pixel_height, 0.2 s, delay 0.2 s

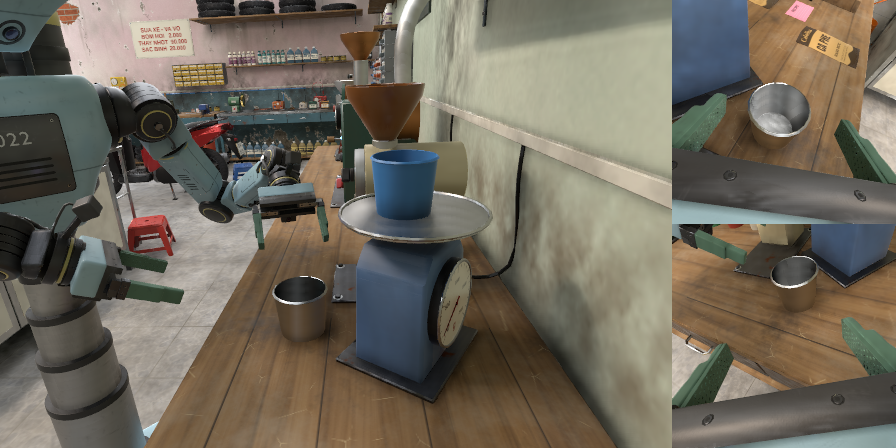R -275 283 551, 74 50 46, 53 0 -85, 110. L -93 284 704, 18 50 -85, -98 0 -20, 110. Camera 442, -2 35 94, 100 4 0

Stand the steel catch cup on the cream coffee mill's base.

R164278159 L294254117499503499500
